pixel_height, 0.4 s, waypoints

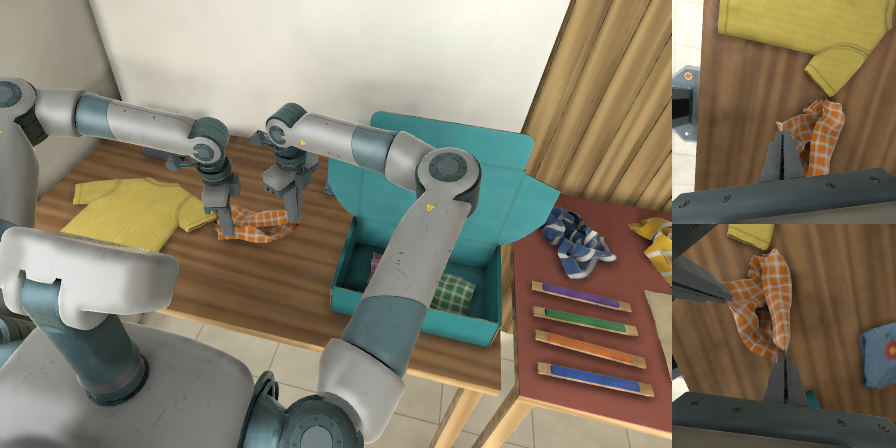R -74 741 774, 1 100 5, 62 -5 78, 2. L -228 761 742, 1 100 5, -7 -5 100, 2. Base. Camera 840, 2 70 71, 100 -3 0

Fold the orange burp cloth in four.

R291204135505529501499 L221211112505514500498 B500500500
